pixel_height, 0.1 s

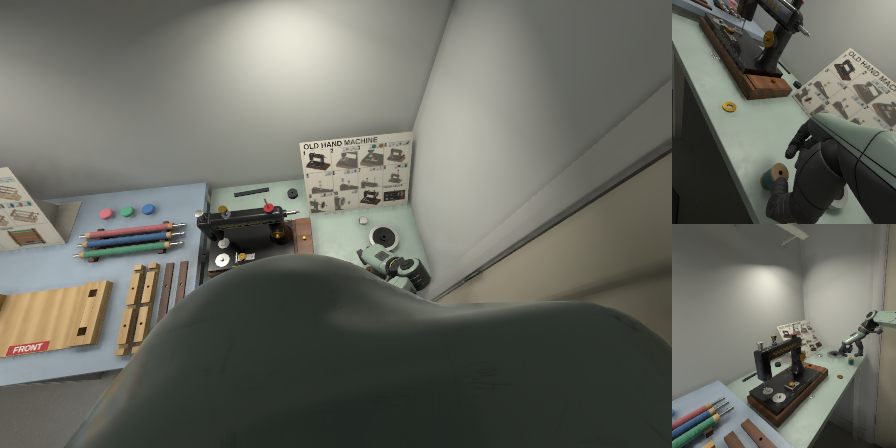R 122 931 306, 0 100 0, -57 0 82, 20, tips 22 29 128, 23 84 130, 8 53 89, -13 49 79. Base. Camera 982, 0 88 47, 100 0 0

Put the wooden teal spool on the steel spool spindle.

R368269041500500500499t500500500i500499500m500500500r500500500 B500500500
